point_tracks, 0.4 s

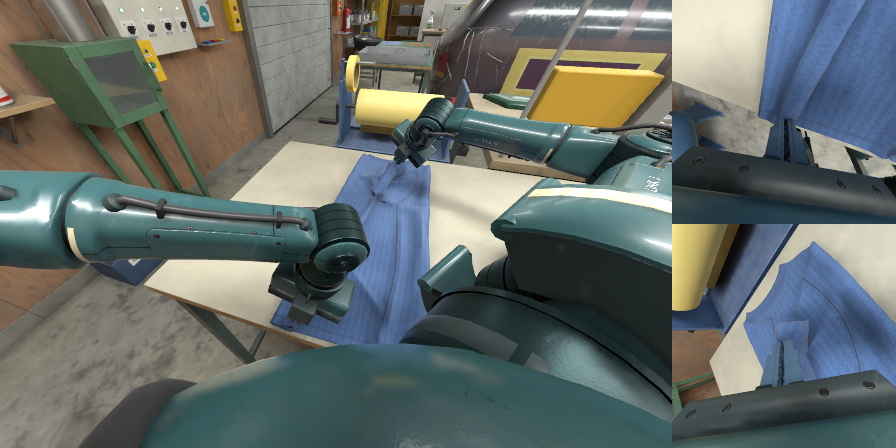R 189 -194 667, -7 11 99, 65 76 -4, 4. L -64 156 386, -31 67 67, 91 42 0, 4. Base. Head -38 45. Camera 1247, 0 -71 -71
0: (415.4, 138.5, 0.548)
1: (395.7, 154.8, 0.668)
2: (401.0, 160.8, 0.667)
10: (315.5, 278.1, 0.306)
11: (304.0, 316.3, 0.386)
12: (291.6, 310.6, 0.386)
base: (0.000, 0.000, 0.000)
head: (-0.661, 0.784)

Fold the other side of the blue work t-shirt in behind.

0: (399.1, 114.7, 0.527)
1: (381.6, 138.2, 0.646)
2: (388.3, 143.8, 0.644)
10: (298.5, 266.8, 0.296)
11: (294.0, 309.9, 0.376)
12: (280.4, 304.0, 0.377)
